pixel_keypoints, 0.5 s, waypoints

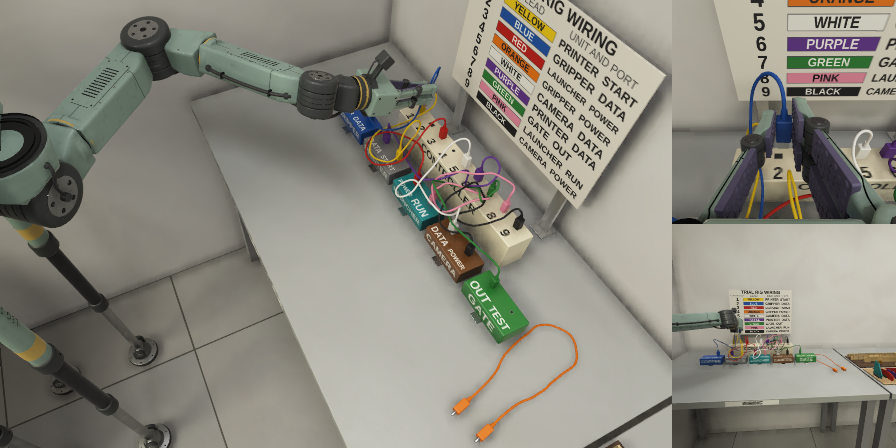R 177 -272 1030, 86 -16 48, 43 74 -51, 15. Base. Camera 896, 0 -57 -82

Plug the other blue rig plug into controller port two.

R549315543595300528600309536 B500500500
